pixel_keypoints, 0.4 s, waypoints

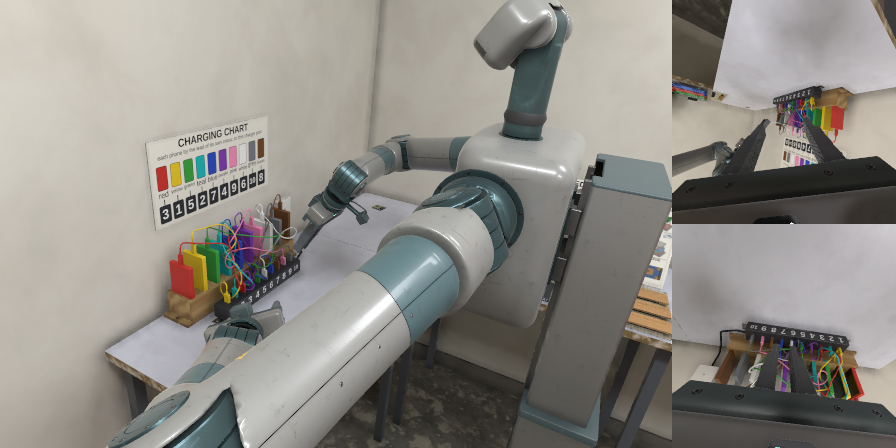R -95 57 1240, -50 64 58, -50 34 -80, 18. L -156 178 905, -4 -2 100, -96 26 -3, 69. Base. Camera 733, 6 -91 -41

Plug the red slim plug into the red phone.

R492475498479513508465527486 L412654500 B500500500
